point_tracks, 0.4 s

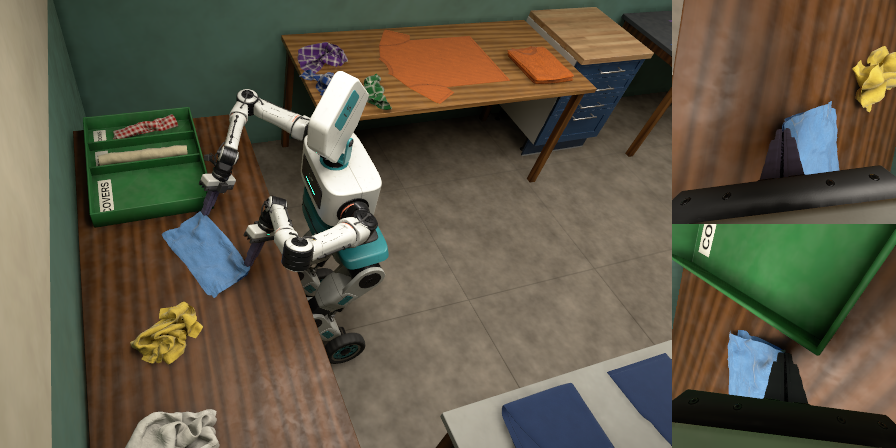R -505 -49 2053, -44 77 47, 64 -10 76, 1. L -315 138 1916, -44 77 47, -64 10 -76, 2. Base. Camera 1606, 12 -66 -74
0: (214.9, 185.5, 1.997)
1: (202.4, 210.6, 2.045)
2: (206.9, 210.1, 2.062)
10: (260.1, 236.0, 1.861)
11: (245.5, 261.6, 1.908)
12: (250.1, 260.7, 1.925)
base: (0.000, 0.000, 0.000)

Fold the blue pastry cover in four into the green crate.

0: (220.5, 186.3, 2.021)
1: (208.2, 211.1, 2.069)
2: (212.4, 210.7, 2.084)
10: (265.5, 236.1, 1.885)
11: (251.2, 261.4, 1.933)
12: (255.3, 260.6, 1.948)
